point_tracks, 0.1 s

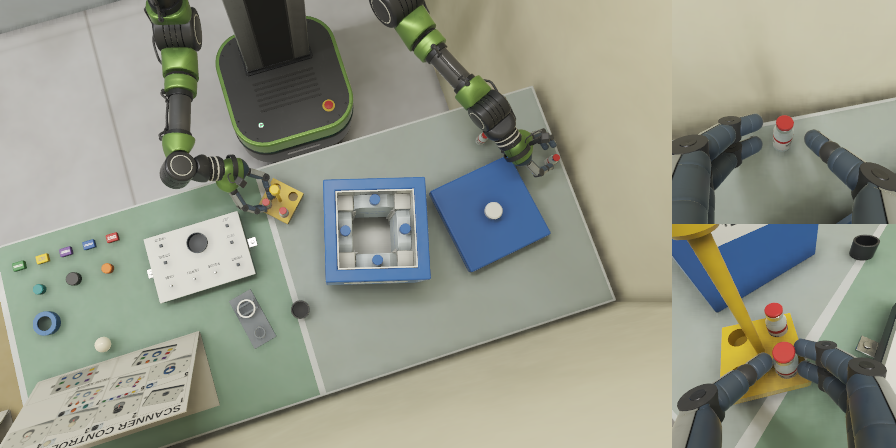R -184 -59 1323, 63 54 56, -59 80 -12, 21, tips 0 -19 145, 12 17 146, -12 19 146. L 548 -176 1328, 84 10 54, -2 99 -15, 38, tips 0 28 146, 12 -27 147, -12 -27 147. Base. Camera 1350, 1 -15 -99
0: (228.9, 172.1, 1.256)
1: (268.3, 193.7, 1.325)
2: (258.8, 206.3, 1.320)
3: (0.000, -0.019, 0.145)
4: (0.012, 0.017, 0.146)
5: (-0.012, 0.019, 0.146)
10: (517.0, 146.3, 1.264)
11: (547.6, 165.6, 1.324)
12: (546.7, 143.9, 1.332)
13: (0.000, 0.028, 0.146)
14: (0.012, -0.027, 0.147)
15: (-0.012, -0.027, 0.147)
base: (0.000, 0.000, 0.000)

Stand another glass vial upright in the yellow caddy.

0: (225.1, 168.7, 1.241)
1: (266.7, 188.8, 1.311)
2: (254.0, 205.5, 1.304)
3: (0.000, -0.029, 0.145)
4: (0.012, 0.027, 0.146)
5: (-0.012, 0.029, 0.146)
10: (520.3, 148.4, 1.283)
11: (550.2, 165.8, 1.344)
12: (549.5, 147.6, 1.351)
13: (0.000, 0.023, 0.146)
14: (0.012, -0.022, 0.147)
15: (-0.012, -0.022, 0.147)
